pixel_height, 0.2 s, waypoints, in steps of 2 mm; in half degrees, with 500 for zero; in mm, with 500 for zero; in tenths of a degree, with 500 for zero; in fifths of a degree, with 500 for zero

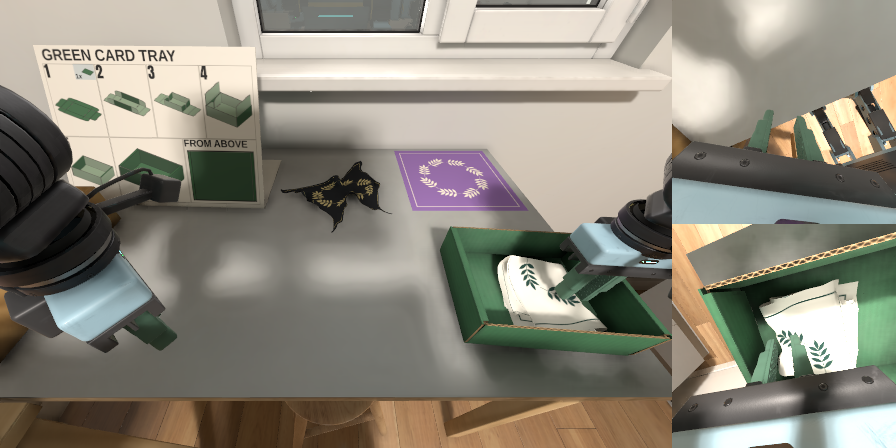R 363 347 197, 1 100 0, -100 1 8, 20. L -202 280 116, 0 100 -1, 77 -1 -64, 30. Base. Head 0 46. Camera 1153, 0 72 70, 100 0 0

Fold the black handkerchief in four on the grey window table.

R576289404 B500500500
